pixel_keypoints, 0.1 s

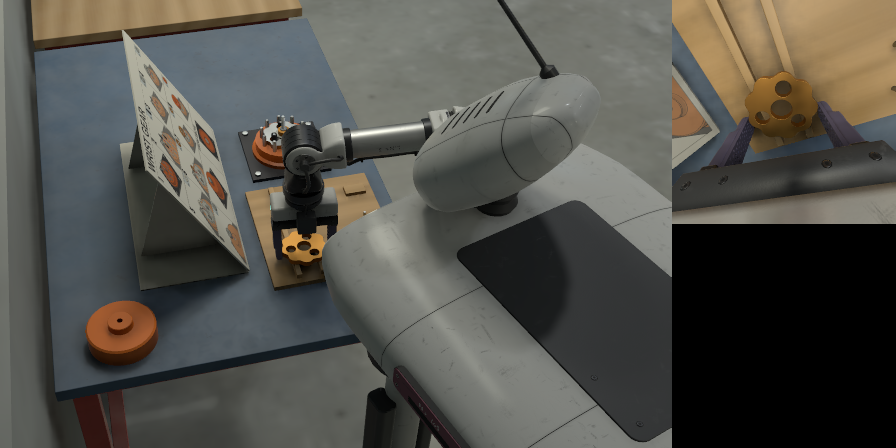R -55 44 1671, -1 73 68, 99 -10 11, 81. Base. Camera 1208, 2 -73 -68

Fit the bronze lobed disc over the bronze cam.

R467448493443529493493521493
